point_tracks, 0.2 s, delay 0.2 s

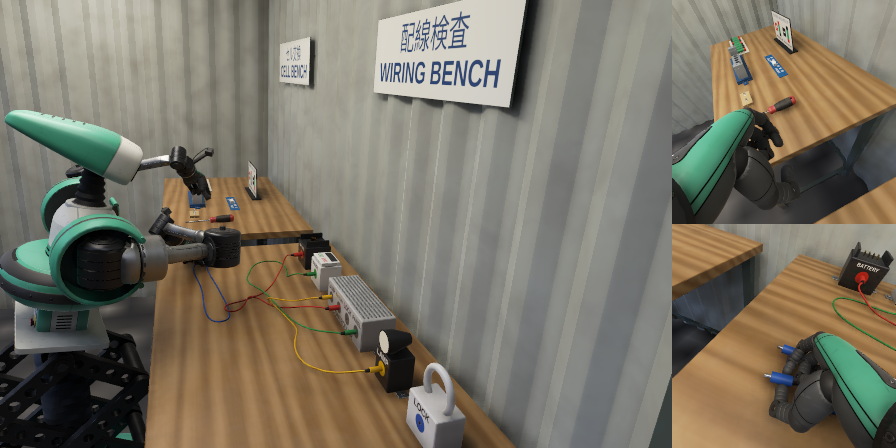R -480 134 1589, -20 74 65, 93 -7 36, 6, tips 18 31 106, 18 60 108, 6 43 74, -10 40 66, -21 39 59. L -471 -95 1730, 37 85 37, 23 30 -92, 15, tips 17 -26 107, 17 -68 108, 6 -44 74, -10 -40 66, -21 -39 59. Base. Camera 625, 5 -95 -30
0: (195.4, 237.0, 1.512)
1: (191.5, 262.4, 1.585)
2: (199.2, 261.7, 1.594)
3: (0.018, 0.031, 0.106)
4: (0.018, 0.060, 0.108)
5: (0.006, 0.043, 0.074)
6: (-0.010, 0.040, 0.066)
7: (-0.021, 0.039, 0.059)
10: (193.6, 169.0, 1.685)
11: (209.0, 198.9, 1.714)
12: (209.2, 196.6, 1.746)
13: (0.017, -0.026, 0.107)
14: (0.017, -0.068, 0.108)
15: (0.006, -0.044, 0.074)
16: (-0.010, -0.040, 0.066)
17: (-0.021, -0.039, 0.059)
base: (0.000, 0.000, 0.000)

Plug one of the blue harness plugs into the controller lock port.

0: (195.4, 237.3, 1.512)
1: (192.3, 262.6, 1.586)
2: (198.4, 262.0, 1.594)
3: (0.018, 0.035, 0.106)
4: (0.019, 0.055, 0.106)
10: (193.7, 169.1, 1.685)
11: (209.1, 199.0, 1.714)
12: (209.2, 196.6, 1.746)
15: (0.006, -0.044, 0.073)
